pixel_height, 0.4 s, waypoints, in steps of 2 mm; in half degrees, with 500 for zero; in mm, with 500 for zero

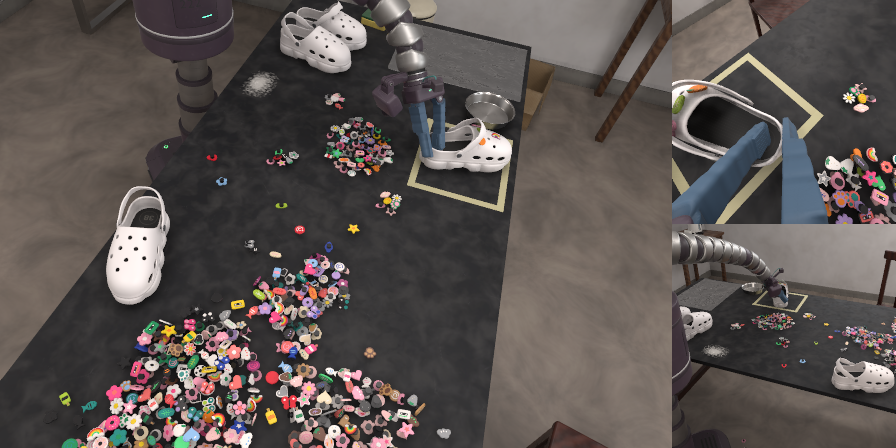R 328 929 1023, 30 81 -51, -82 -6 -57, 24. Camera 1733, 7 77 63, 100 -9 0

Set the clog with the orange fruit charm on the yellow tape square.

R426147408
